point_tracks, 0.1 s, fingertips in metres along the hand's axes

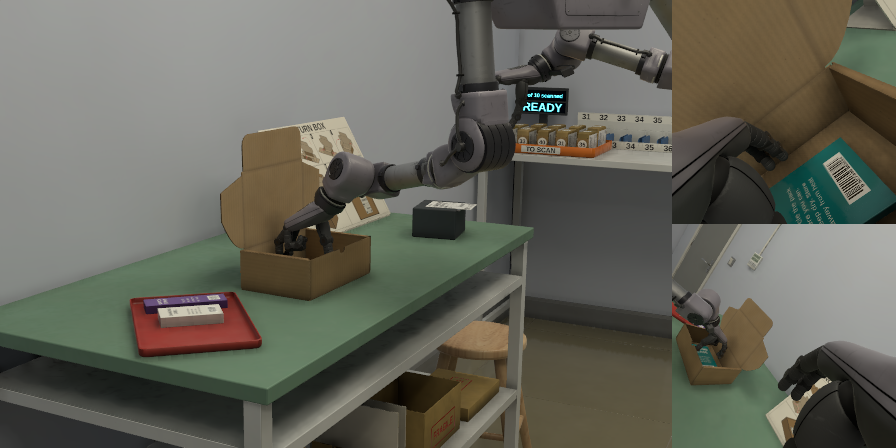R 361 -247 2213, -38 92 13, -91 -34 -22, 74, tips 15 2 124, 25 91 126, 5 91 125, -11 40 66, -27 38 60. L -59 78 1998, -1 98 21, 87 11 -48, 92, tips 15 7 124, 25 -100 125, 5 -100 125, -11 -40 66, -27 -38 59. Base. Camera 1379, 0 -98 -21
0: (515.0, 64.9, 2.196)
1: (511.9, 121.9, 2.223)
2: (475.6, 106.7, 2.202)
3 thumb: (0.015, 0.002, 0.124)
4 index: (0.025, 0.091, 0.126)
5 middle: (0.005, 0.091, 0.125)
6 ring: (-0.011, 0.040, 0.066)
7 little: (-0.027, 0.038, 0.060)
10: (306.6, 203.5, 1.974)
11: (330.0, 264.5, 1.971)
12: (283.3, 257.5, 2.025)
13 thumb: (0.015, 0.007, 0.124)
14 index: (0.025, -0.100, 0.125)
15 middle: (0.005, -0.100, 0.125)
16 ring: (-0.011, -0.040, 0.066)
17 little: (-0.027, -0.038, 0.059)
base: (0.000, 0.000, 0.000)

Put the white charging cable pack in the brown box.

0: (515.0, 64.9, 2.196)
1: (511.9, 122.0, 2.223)
2: (475.6, 106.8, 2.202)
4 index: (0.024, 0.092, 0.126)
10: (307.0, 180.1, 1.958)
11: (331.1, 241.4, 1.954)
12: (284.2, 235.3, 2.010)
14 index: (0.026, -0.099, 0.125)
